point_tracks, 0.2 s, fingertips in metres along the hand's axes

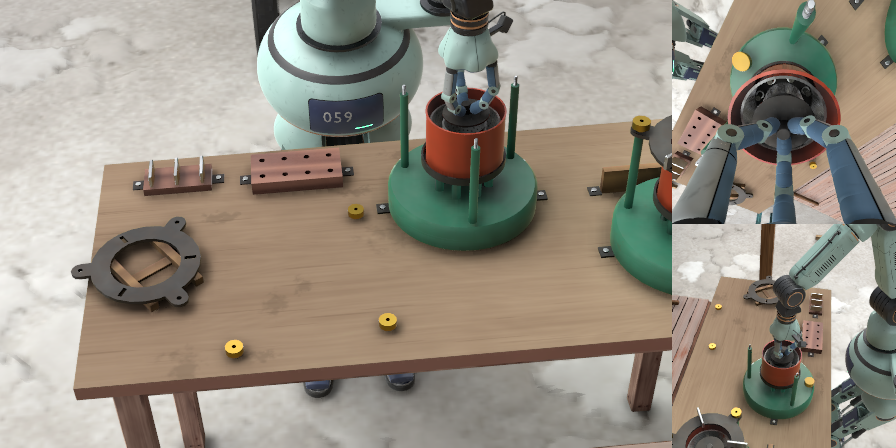R 216 -198 1848, 4 75 66, 24 63 -74, 11, tips 0 -14 146, 12 7 146, -11 7 146. Base. Camera 1289, -5 -75 -66
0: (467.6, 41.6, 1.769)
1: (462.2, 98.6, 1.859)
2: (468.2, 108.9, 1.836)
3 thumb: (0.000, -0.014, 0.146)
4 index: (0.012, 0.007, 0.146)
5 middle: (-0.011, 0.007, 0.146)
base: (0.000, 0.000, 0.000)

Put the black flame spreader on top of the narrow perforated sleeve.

0: (468.1, 43.8, 1.772)
1: (463.6, 102.5, 1.858)
2: (467.5, 109.1, 1.843)
3 thumb: (0.000, -0.001, 0.140)
4 index: (-0.003, -0.002, 0.137)
5 middle: (0.004, -0.003, 0.137)
